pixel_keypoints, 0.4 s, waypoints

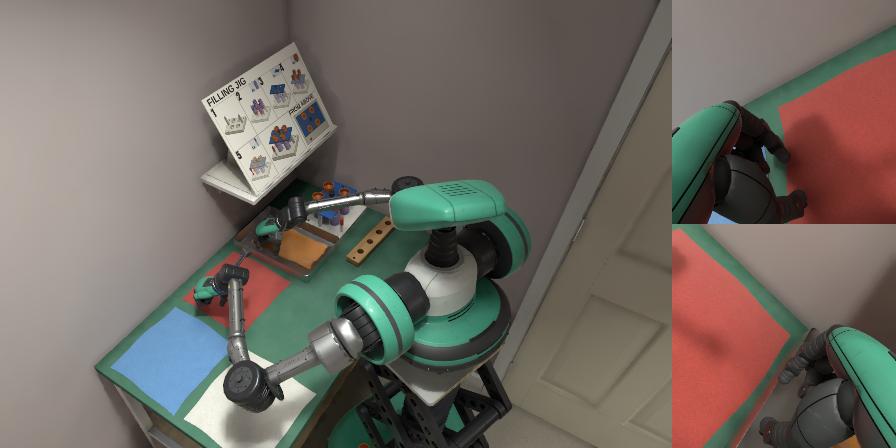R -223 85 1615, -3 74 67, -94 -26 24, 21, tips 15 21 125, 15 72 126, 7 43 74, -10 40 66, -21 39 60. L -369 234 1501, -1 68 73, 94 25 -22, 17, tips 15 -24 124, 16 -68 125, 6 -43 73, -10 -40 65, -21 -39 59. Base. Camera 1273, 1 -71 -70

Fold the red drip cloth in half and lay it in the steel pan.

R416512491423554493414551490t500501500i500499500m500500501r500500501l500500500 L372579503386618502372611503t500501500i499497501m500500502r500500501l500500501 B500500500
